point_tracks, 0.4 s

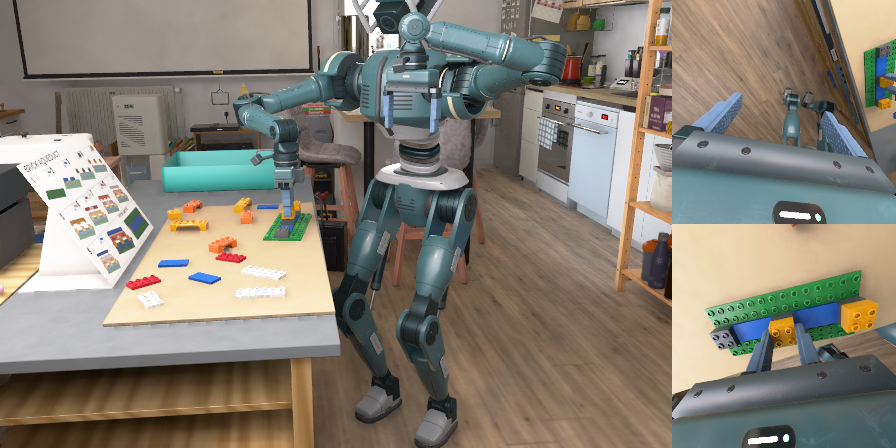R -125 -37 1624, 3 96 28, 9 -28 95, 31. L 169 -223 1376, 1 96 29, -76 -18 62, 110. Base. Camera 487, -2 -96 -29
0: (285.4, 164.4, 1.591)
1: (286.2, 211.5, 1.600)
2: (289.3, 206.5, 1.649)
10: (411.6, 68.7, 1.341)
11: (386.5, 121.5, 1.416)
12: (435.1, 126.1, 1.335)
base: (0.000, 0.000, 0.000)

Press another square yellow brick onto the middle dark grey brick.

0: (285.5, 169.8, 1.595)
1: (287.4, 215.2, 1.619)
2: (288.6, 213.1, 1.638)
